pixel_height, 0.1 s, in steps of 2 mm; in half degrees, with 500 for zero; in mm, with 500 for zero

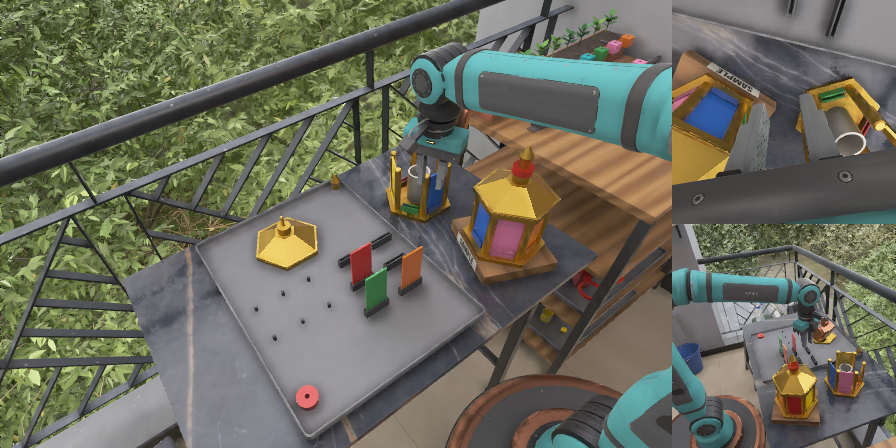R 150 555 666, 0 100 1, -86 0 51, 28. Camera 1479, -5 71 71, 100 8 0

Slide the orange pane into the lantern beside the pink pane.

R422204458499525500500
